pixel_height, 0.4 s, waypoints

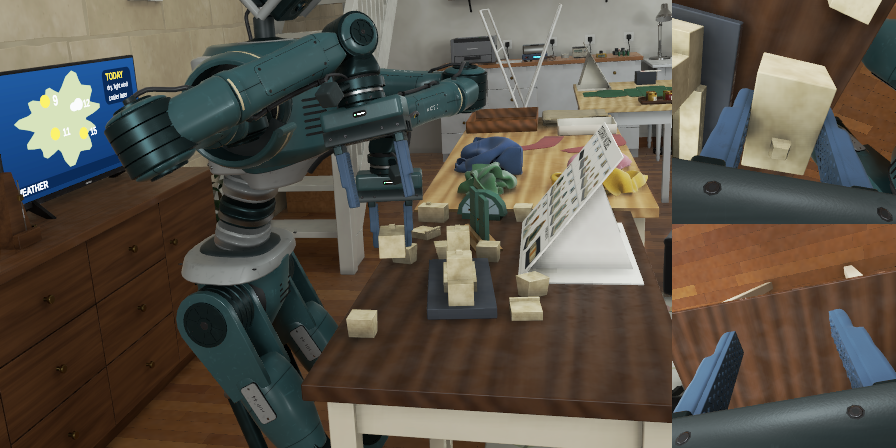R 42 233 1009, 13 96 -23, -95 19 24, 66. L 70 382 1297, 0 100 0, -99 0 11, 44. Base. Camera 522, -2 26 97, 100 7 0

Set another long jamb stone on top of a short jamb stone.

R379193289 L440222163500501500492
